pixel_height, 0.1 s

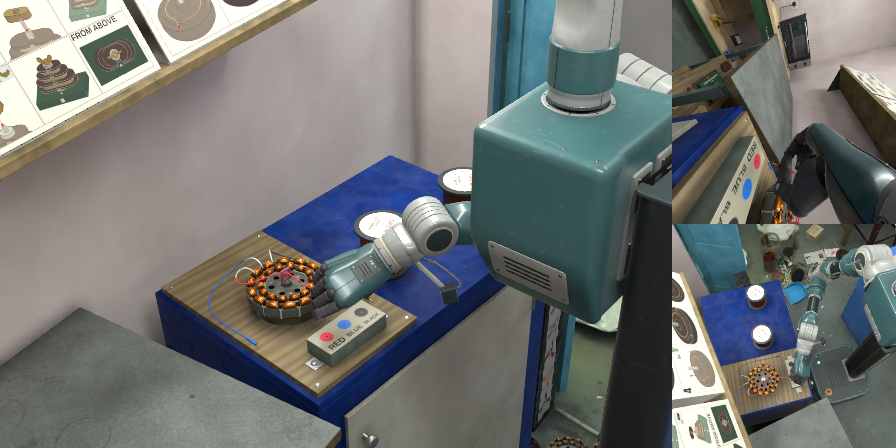R -70 900 1076, -60 75 27, -62 -22 -76, 0, tips 18 38 106, 19 52 108, 7 45 63, -10 43 56, -22 42 51. Base. Camera 969, -3 56 83, 100 5 0

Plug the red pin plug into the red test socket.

R321313067515505510501t500507497i502492495m500500500r500500500l501500500 B500500500
